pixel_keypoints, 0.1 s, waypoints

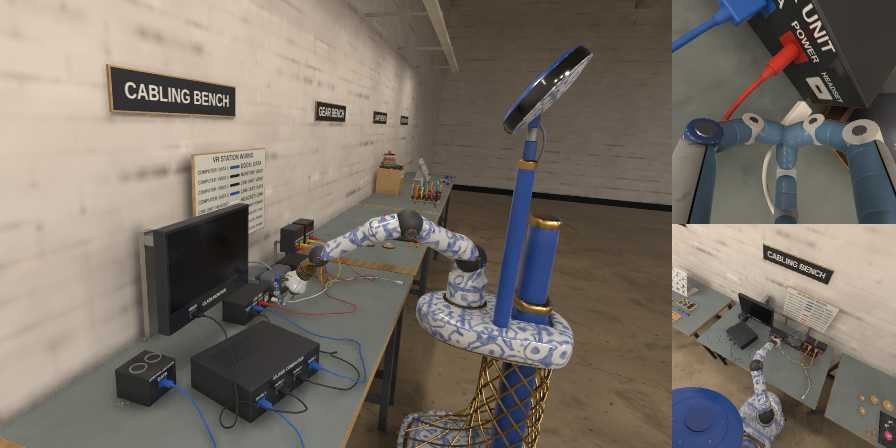R -209 284 1526, -60 69 41, 1 -50 86, 0, tips 0 -8 134, 5 4 131, -7 7 134. Base. Camera 702, 6 -97 -24

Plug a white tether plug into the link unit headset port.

R460582500441617497442608505t500518485i481488482m522484476 B500500500
